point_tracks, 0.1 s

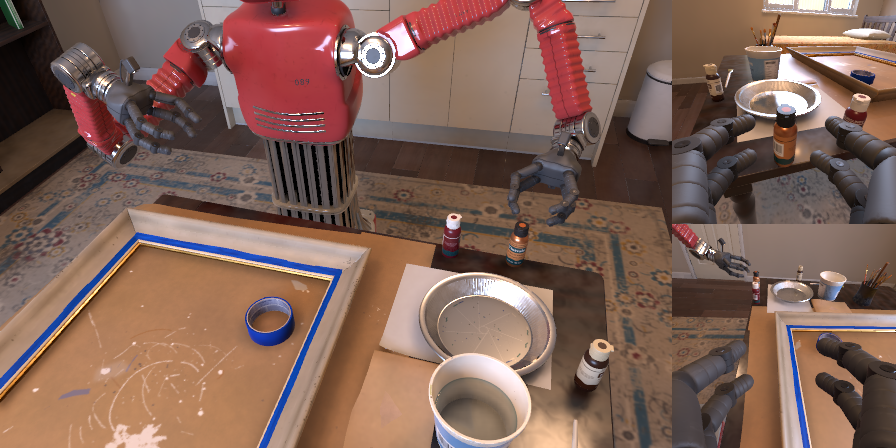R -302 -175 939, 84 54 -4, -38 53 -76, 64, tips 18 -42 147, 18 39 147, -18 39 147, -18 -39 147. L 388 -30 953, -55 72 -42, -81 -34 48, 63, tips 18 45 147, 18 -34 146, -18 -34 146, -18 34 146. Camera 714, -7 -76 -64
0: (127.0, 98.9, 0.944)
1: (191.4, 123.9, 0.971)
2: (164.1, 140.9, 0.907)
3: (0.018, -0.042, 0.147)
4: (0.018, 0.039, 0.147)
5: (-0.018, 0.039, 0.147)
6: (-0.018, -0.039, 0.147)
10: (556.2, 166.2, 1.003)
11: (513.0, 200.8, 0.973)
12: (555.7, 214.5, 0.933)
13: (0.018, 0.045, 0.147)
14: (0.018, -0.034, 0.146)
15: (-0.018, -0.034, 0.146)
16: (-0.018, 0.034, 0.146)

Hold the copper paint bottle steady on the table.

0: (127.5, 98.9, 0.945)
1: (191.1, 124.3, 0.970)
2: (165.5, 140.3, 0.910)
3: (0.018, -0.038, 0.146)
4: (0.018, 0.029, 0.146)
5: (-0.018, 0.029, 0.146)
6: (-0.018, -0.029, 0.146)
10: (556.2, 166.2, 1.003)
11: (510.9, 200.1, 0.975)
12: (558.1, 215.3, 0.930)
13: (0.018, 0.043, 0.147)
14: (0.018, -0.042, 0.147)
15: (-0.018, -0.042, 0.147)
16: (-0.018, 0.042, 0.147)
